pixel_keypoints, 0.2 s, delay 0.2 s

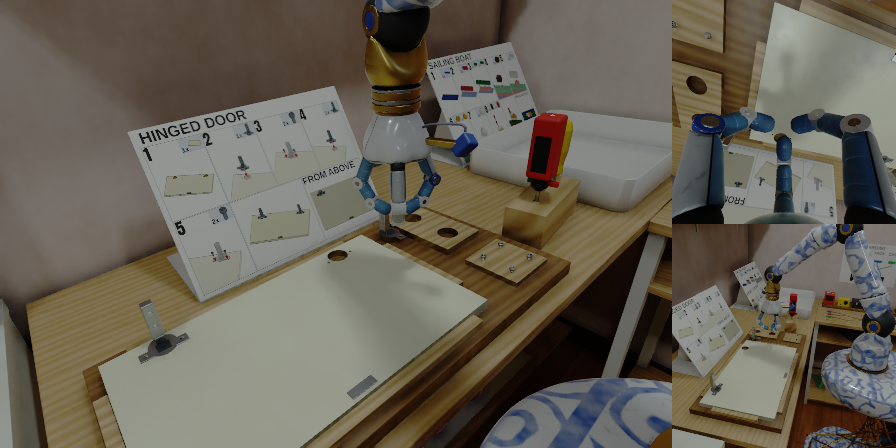R 86 -11 569, 8 87 48, -90 26 -34, 20, tips 0 -20 132, 15 8 132, -15 9 132. Base. Camera 416, -9 -87 -48

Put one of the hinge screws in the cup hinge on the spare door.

R613348531618466525598475532t500501500i500501500m500500501
